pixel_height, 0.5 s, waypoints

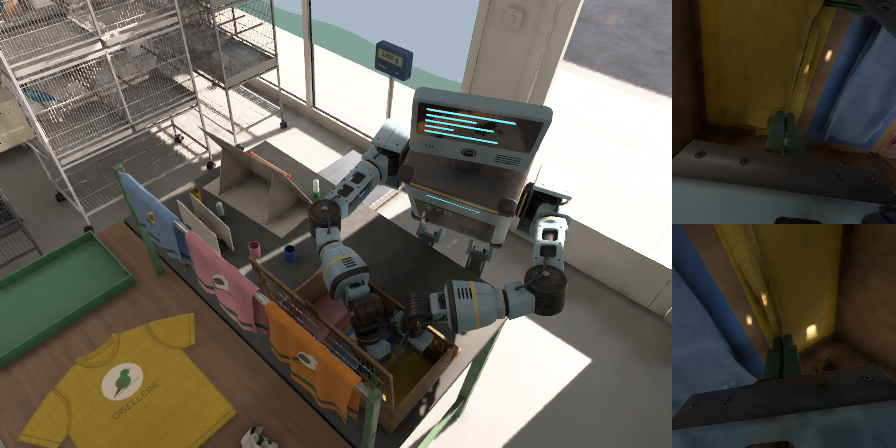R 104 1215 604, 12 88 -47, 65 -43 -63, 2. L 200 1219 692, -5 100 3, -72 -5 69, 2. Base. Camera 1242, 0 72 70, 100 0 0

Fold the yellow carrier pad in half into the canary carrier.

R373379025500500500498 L406351021500500500498 B500500500
